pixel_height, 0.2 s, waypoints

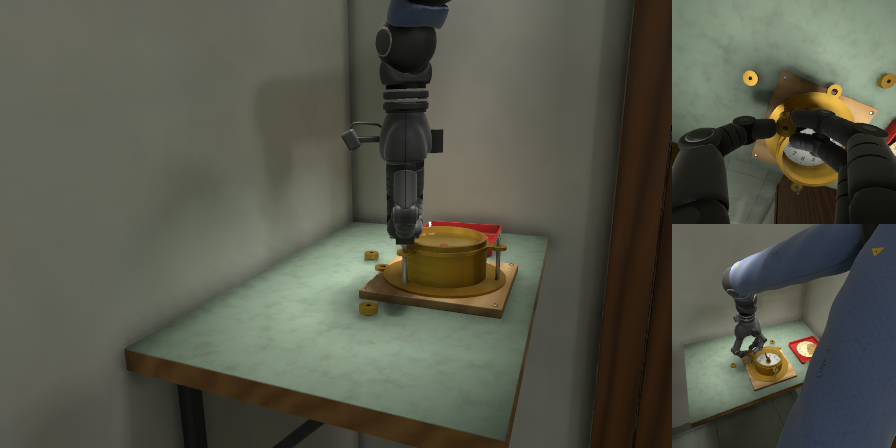R 91 191 685, -1 100 0, 13 0 99, 14, tips 0 -20 158, 15 17 160, -15 17 159. Base. Camera 279, -1 23 97, 100 3 0

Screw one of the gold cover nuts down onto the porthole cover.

R404240086499501500486t500504498i500495498m500498498 B500500500
